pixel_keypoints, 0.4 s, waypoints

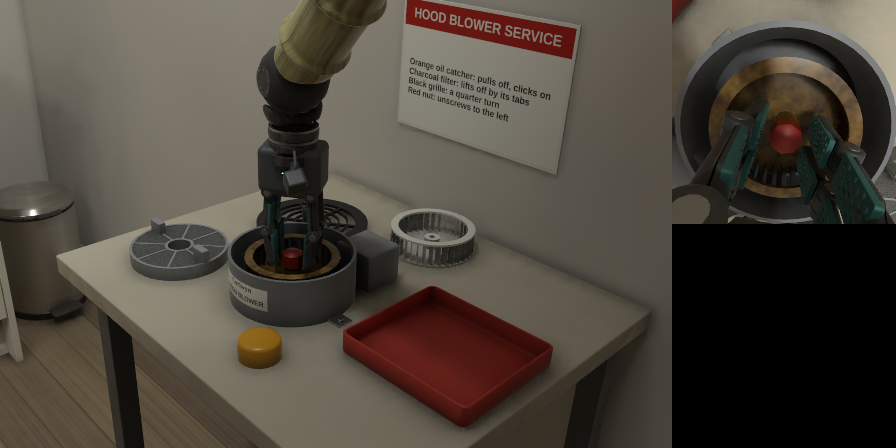R -57 32 991, -3 90 44, -98 -12 18, 37. Camera 532, 2 -90 -44

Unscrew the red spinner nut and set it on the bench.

R456413502473548490441528513
